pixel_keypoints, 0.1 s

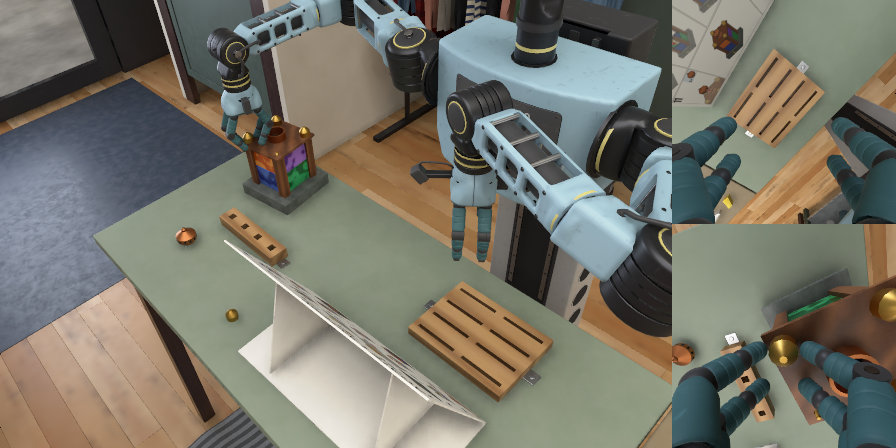R -195 -194 1318, 10 74 66, 90 -35 25, 27, tips 19 -21 131, 19 21 131, -19 21 131, -19 -21 131. L 211 11 913, 10 73 67, 18 -68 71, 79, tips 19 48 131, 19 -48 131, -19 -48 131, -19 48 131. Base. Camera 895, -10 -73 -67

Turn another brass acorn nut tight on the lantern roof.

R404302500404378498425365502i500500500m500501500r500500500 L636419500632477502631544498t500500500i500500500m500499500r500501500 B500500500
